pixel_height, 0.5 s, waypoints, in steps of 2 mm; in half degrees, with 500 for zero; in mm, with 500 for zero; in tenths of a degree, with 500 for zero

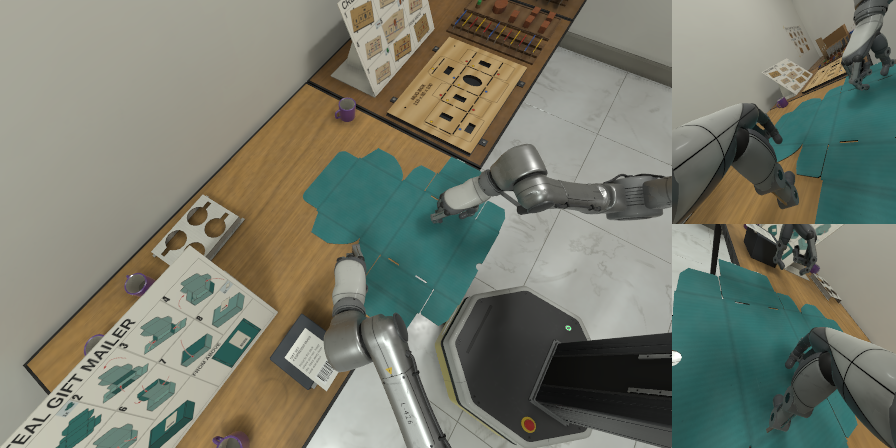R 282 794 362, 4 100 1, -99 4 -15, 28, tips 15 20 123, 17 81 124, 6 47 80, -11 44 71. L 20 744 209, 4 92 39, 4 39 -92, 30, tips 14 -19 122, 16 -83 123, 7 -47 80, -10 -44 71. Base. Camera 1548, -4 91 41, 100 4 0

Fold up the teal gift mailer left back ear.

R447223364500500501502t500499500i500501500m501500499r500500499 L348261401520537507499t500500500i500500500m499500500r500500500 B500500500
